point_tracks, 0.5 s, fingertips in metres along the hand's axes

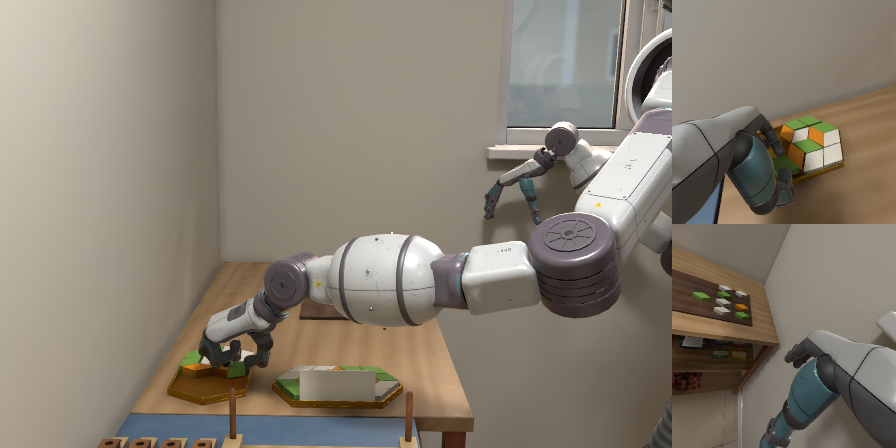R 497 -22 2056, -1 98 20, -83 -12 55, 119, tips 21 -14 152, 30 130 154, 6 130 155. L -184 264 1351, -1 84 55, 100 1 0, 12, tips 25 -34 134, 26 -79 136, 9 -56 80. Base. Camera 1384, 1 -98 -20
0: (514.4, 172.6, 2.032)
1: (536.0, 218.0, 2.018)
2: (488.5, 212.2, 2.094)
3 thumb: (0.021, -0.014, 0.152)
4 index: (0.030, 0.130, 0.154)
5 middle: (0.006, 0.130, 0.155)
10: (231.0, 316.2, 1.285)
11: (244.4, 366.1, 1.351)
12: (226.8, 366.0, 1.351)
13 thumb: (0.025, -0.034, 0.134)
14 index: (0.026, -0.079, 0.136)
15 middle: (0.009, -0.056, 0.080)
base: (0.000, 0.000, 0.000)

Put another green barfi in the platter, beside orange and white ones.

0: (514.4, 172.7, 2.031)
1: (536.1, 218.0, 2.017)
2: (488.6, 212.2, 2.094)
10: (232.6, 322.4, 1.292)
11: (242.4, 371.6, 1.358)
12: (231.6, 371.6, 1.357)
13 thumb: (0.025, -0.038, 0.132)
14 index: (0.027, -0.074, 0.134)
